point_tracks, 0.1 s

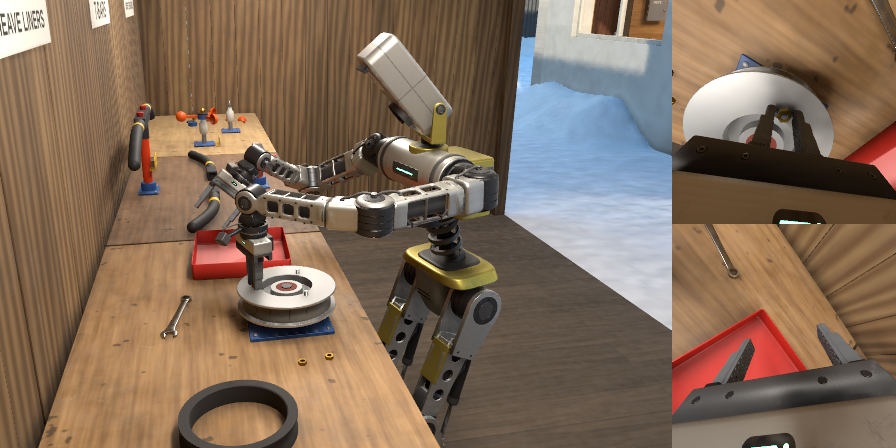R -352 -27 1818, -61 79 -12, -80 -60 7, 88. L -194 139 1538, -1 94 34, -50 -30 81, 25. Base. Camera 753, 0 -94 -33
0: (237.4, 180.5, 1.832)
1: (226.0, 224.9, 1.814)
2: (196.2, 202.0, 1.821)
10: (252.3, 234.3, 1.497)
11: (250.5, 277.5, 1.556)
12: (257.9, 284.4, 1.519)
base: (0.000, 0.000, 0.000)

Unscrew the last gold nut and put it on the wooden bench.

10: (252.2, 234.2, 1.497)
11: (251.7, 277.2, 1.558)
12: (256.6, 284.6, 1.518)
